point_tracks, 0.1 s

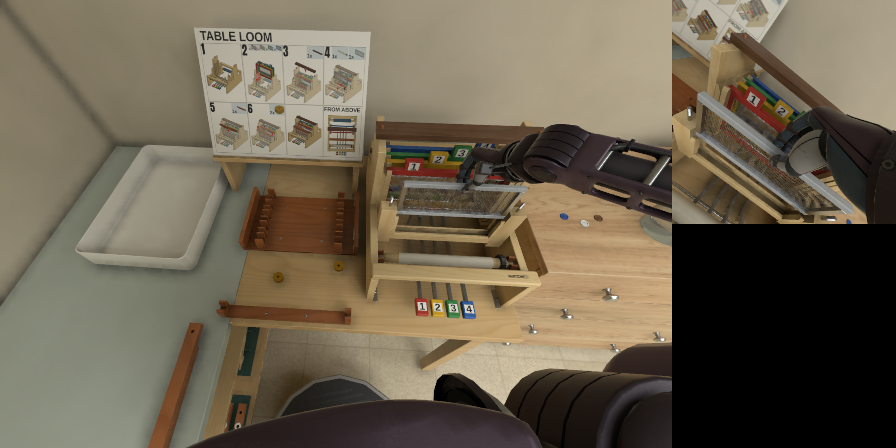R 265 -82 588, -13 54 83, 0 -84 55, 5, tips 13 29 105, 21 47 105, 5 46 106, -9 36 47, -18 35 43. Base. Head -10 56. Camera 1486, 0 -56 -83
0: (499.5, 137.1, 0.488)
1: (465.4, 188.1, 0.581)
2: (462.3, 178.6, 0.595)
3: (0.013, 0.029, 0.105)
4: (0.021, 0.047, 0.105)
5: (0.005, 0.046, 0.106)
6: (-0.009, 0.036, 0.047)
7: (-0.018, 0.035, 0.043)
base: (0.000, 0.000, 0.000)
head: (-0.172, 0.975)

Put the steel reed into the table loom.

0: (498.4, 139.8, 0.492)
1: (464.4, 189.0, 0.586)
2: (462.0, 181.6, 0.597)
3: (0.015, 0.043, 0.100)
4: (0.019, 0.041, 0.103)
5: (0.005, 0.039, 0.103)
6: (-0.009, 0.036, 0.046)
